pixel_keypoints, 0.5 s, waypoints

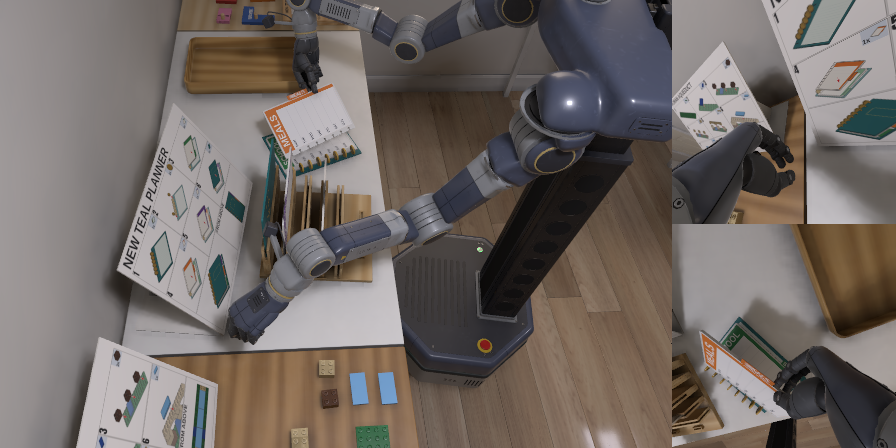R -61 -360 1419, 39 92 -9, -35 24 91, 0, tips 16 39 124, 24 54 125, 6 52 124, -10 43 56, -22 42 51. L -168 202 1043, -9 59 80, 86 -36 36, 8, tips 15 -36 125, 23 -58 126, 6 -58 125, -10 -40 66, -22 -39 59. Base. Camera 1075, 4 -57 -82

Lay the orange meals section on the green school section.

R461249511479304509476309508t502520492i497490496m500494498r500500500l500500500 L412608500420647499409654501t499501500i500499500r500500500l500500500
